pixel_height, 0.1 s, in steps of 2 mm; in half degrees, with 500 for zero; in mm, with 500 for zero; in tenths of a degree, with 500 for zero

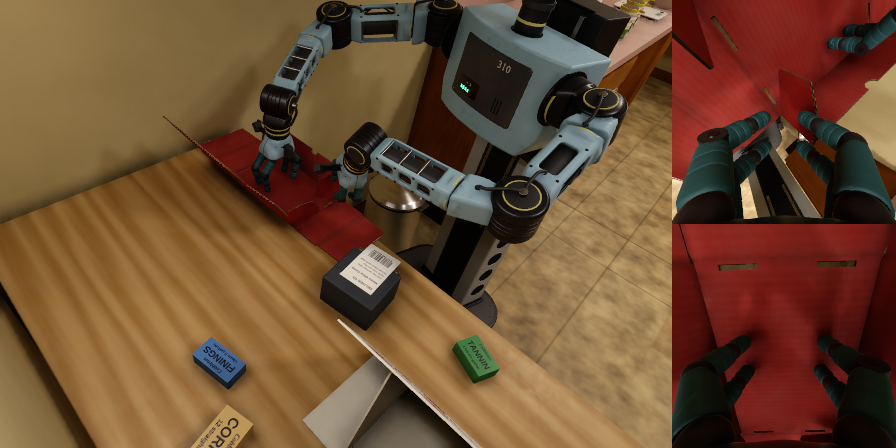R -73 744 915, 0 100 0, 71 0 70, 68, tips 19 -42 131, 19 42 131, -19 42 131, -19 -42 131. L 97 691 838, -9 88 46, -19 -47 86, 27, tips 19 22 131, 19 -22 131, -19 -22 131, -19 22 131. Base. Camera 1541, 8 70 71, 99 -11 0

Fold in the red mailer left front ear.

R275179394500500500498t500500500i500498500m500498500r500503500 L337182424492519500501t500501500i500500500m500500500r500500500 B500500500
